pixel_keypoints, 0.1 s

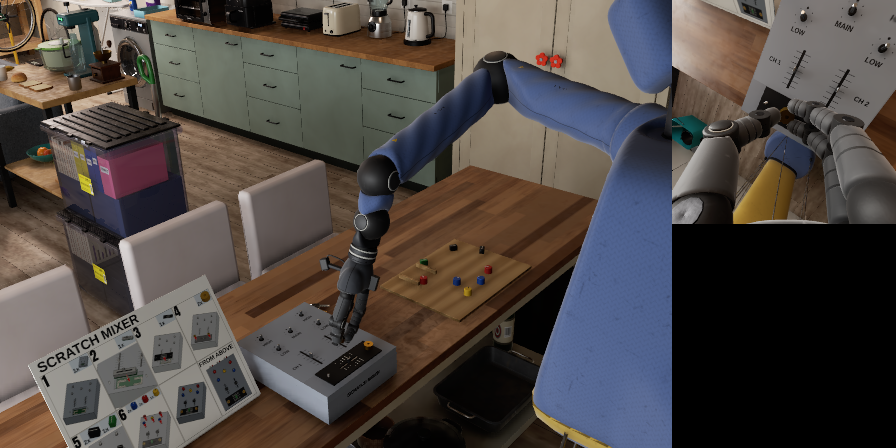R 10 239 1595, -25 93 28, 35 -18 92, 8, tips 0 -16 177, 15 14 177, -15 16 178. Base. Camera 1087, -5 -89 -45

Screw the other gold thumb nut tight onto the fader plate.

R503604481495681488498675484t500509496i500494498m500492497 B500500500
